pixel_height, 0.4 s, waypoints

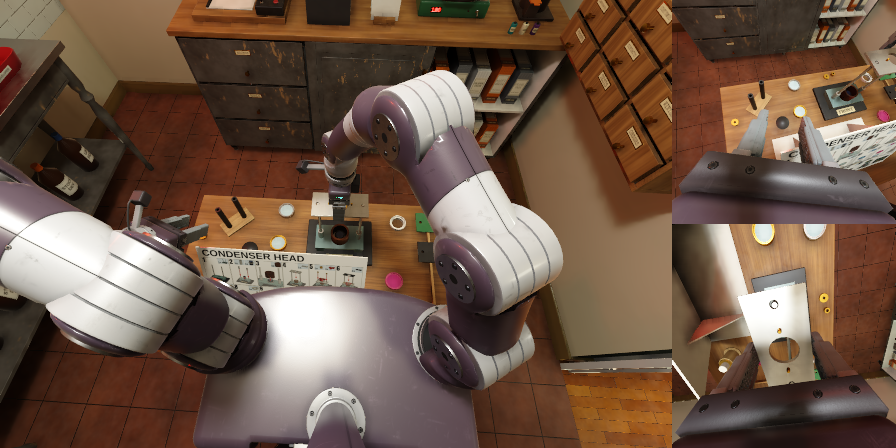R 10 670 400, 0 100 0, 4 0 100, 71. L -332 616 308, 30 72 63, 90 1 -44, 44. Base. Head 3 63. Camera 932, 0 89 45, 100 0 0

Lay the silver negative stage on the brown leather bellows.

R338219165494500500490 L192225316 B500500500 E500500
